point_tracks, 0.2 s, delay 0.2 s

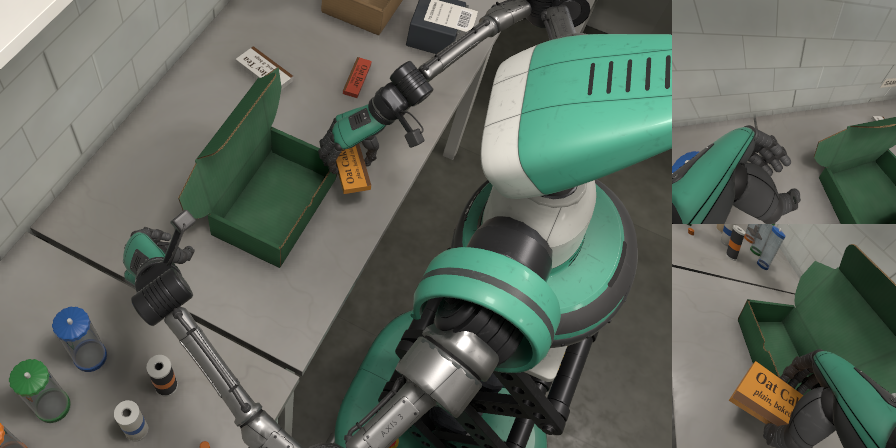R 28 -119 1491, -4 52 85, -97 17 -15, 51, tips 15 12 124, 21 78 125, 4 79 125, -12 79 122, -28 90 109. L -259 35 1219, 31 -5 95, 89 37 -27, 30, tips 15 -24 124, 21 -69 125, 4 -69 125, -12 -70 122, -28 -72 109. Base. Camera 1321, 6 -52 -85
0: (353.0, 124.3, 1.389)
1: (366.6, 159.9, 1.497)
2: (331.5, 165.5, 1.486)
3: (0.015, 0.012, 0.124)
4: (0.021, 0.078, 0.125)
5: (0.004, 0.079, 0.125)
6: (-0.012, 0.079, 0.122)
7: (-0.028, 0.090, 0.109)
10: (132.3, 251.1, 1.105)
11: (187.3, 250.5, 1.212)
12: (161.6, 238.9, 1.226)
13: (0.015, -0.024, 0.124)
14: (0.021, -0.069, 0.125)
15: (0.004, -0.069, 0.125)
16: (-0.012, -0.070, 0.122)
17: (-0.028, -0.072, 0.109)
base: (0.000, 0.000, 0.000)

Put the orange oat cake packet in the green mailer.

0: (317.5, 135.5, 1.357)
1: (330.0, 175.6, 1.459)
2: (301.1, 172.5, 1.460)
3: (0.016, 0.021, 0.124)
4: (0.021, 0.073, 0.125)
5: (0.004, 0.076, 0.125)
6: (-0.012, 0.078, 0.122)
10: (132.4, 251.3, 1.105)
11: (187.5, 250.6, 1.212)
12: (161.6, 238.9, 1.226)
